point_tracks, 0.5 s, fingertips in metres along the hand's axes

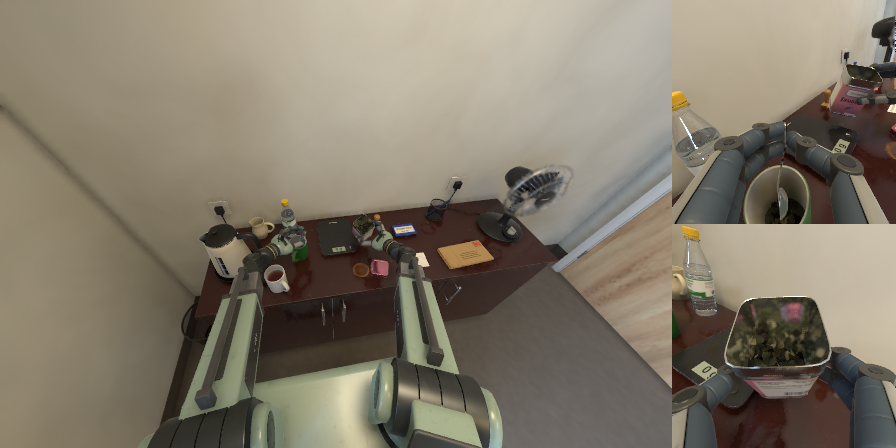R 134 28 995, -47 -37 80, 78 -59 19, 67, tips 0 -45 145, 12 39 147, -12 38 147. L -144 32 941, 57 -43 70, 77 58 -27, 0, tips 0 9 144, 12 -5 146, -12 -5 146. Camera 870, 0 -68 -73
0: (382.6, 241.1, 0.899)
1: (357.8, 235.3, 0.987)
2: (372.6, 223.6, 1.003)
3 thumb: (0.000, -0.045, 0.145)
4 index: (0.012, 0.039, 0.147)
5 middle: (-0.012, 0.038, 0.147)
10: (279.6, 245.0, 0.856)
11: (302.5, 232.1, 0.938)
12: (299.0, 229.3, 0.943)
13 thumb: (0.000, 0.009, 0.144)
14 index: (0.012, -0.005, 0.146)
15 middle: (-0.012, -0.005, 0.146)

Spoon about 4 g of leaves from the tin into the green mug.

0: (389.8, 240.6, 0.893)
1: (368.2, 236.4, 0.995)
2: (382.1, 230.6, 1.013)
3 thumb: (0.000, -0.016, 0.140)
4 index: (0.012, 0.015, 0.142)
5 middle: (-0.012, 0.015, 0.142)
10: (277.9, 244.3, 0.867)
11: (300.7, 232.0, 0.950)
12: (297.2, 229.7, 0.957)
13 thumb: (0.000, -0.012, 0.132)
14 index: (0.012, 0.015, 0.135)
15 middle: (-0.012, 0.015, 0.135)
